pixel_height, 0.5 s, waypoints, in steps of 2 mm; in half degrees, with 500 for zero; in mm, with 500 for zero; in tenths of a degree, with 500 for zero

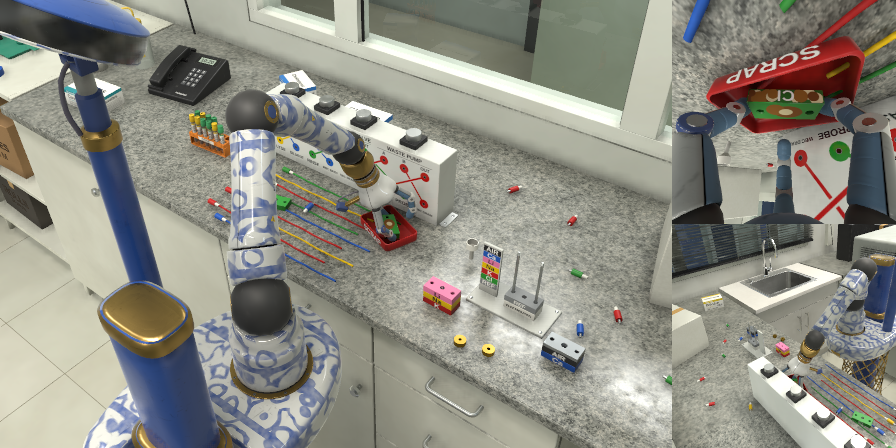R 91 1112 1337, 43 90 7, 31 -22 93, 69, tips 0 -47 147, 42 26 147, -28 16 145. Base. Camera 2036, -3 64 77, 100 5 0

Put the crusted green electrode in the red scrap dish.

R395211475500499500517t500492500i507503500m488507502 B500500500
